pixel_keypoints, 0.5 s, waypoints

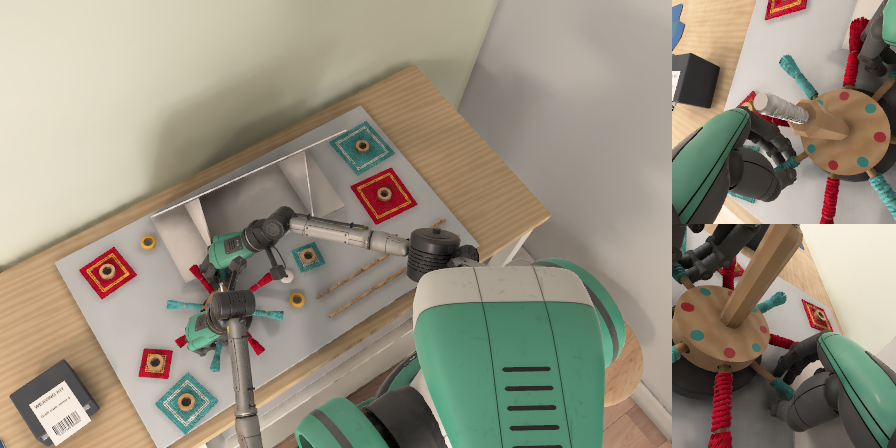R -254 115 1549, -21 49 85, -95 9 -30, 21, tips 15 29 124, 24 65 125, 6 65 125, -10 40 66, -21 39 59. L -247 245 1443, 21 55 81, 97 -4 -22, 6, tips 13 -36 124, 22 -57 125, 5 -57 125, -10 -43 56, -22 -42 51. Base. Camera 2261, 8 -47 -88

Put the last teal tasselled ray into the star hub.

R391537498394573498379575499t500500500i500500500m500500500r500500500l500501500 L361634500386672501378672500t508464482i497521490m500519489r500500500l500500500 B500500500
